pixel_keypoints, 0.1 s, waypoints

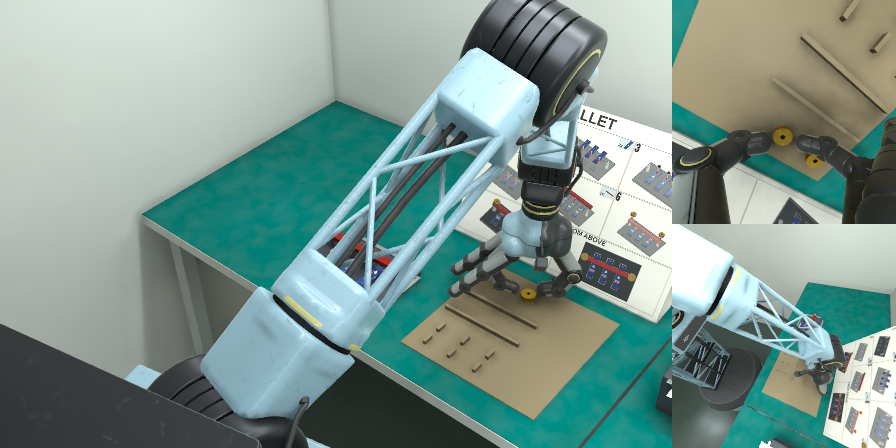R 334 118 1468, 2 80 61, -98 -8 15, 27, tips 0 -26 157, 30 125 157, 0 24 160, -30 123 158. Camera 1022, -6 -79 -61

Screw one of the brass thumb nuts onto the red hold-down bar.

R697521502703604502675599502t500499501i500501499m500500500r500502498
